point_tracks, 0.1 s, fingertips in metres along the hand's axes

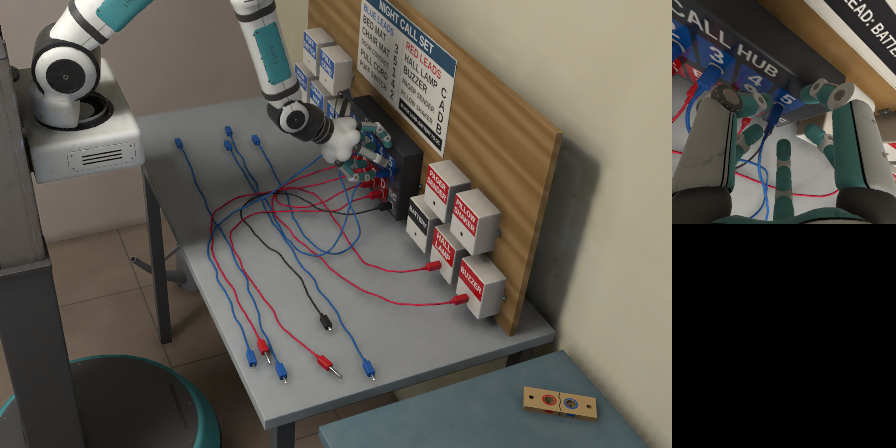R 82 -144 1904, 71 32 63, 18 78 -60, 50, tips 0 -33 147, 39 -13 148, 19 27 147, -20 27 147, -32 -10 146. Base. Camera 1201, 5 -80 -60
0: (333.7, 136.1, 1.828)
1: (369.4, 145.4, 1.925)
2: (375.9, 169.0, 1.883)
3 thumb: (0.000, -0.033, 0.147)
4 index: (0.039, -0.013, 0.148)
5 middle: (0.019, 0.027, 0.147)
6 ring: (-0.020, 0.027, 0.147)
7 little: (-0.032, -0.010, 0.146)
base: (0.000, 0.000, 0.000)

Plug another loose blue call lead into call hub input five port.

0: (326.2, 126.9, 1.802)
1: (360.6, 142.2, 1.901)
2: (365.2, 165.7, 1.856)
4 index: (0.033, -0.011, 0.147)
5 middle: (0.020, 0.026, 0.147)
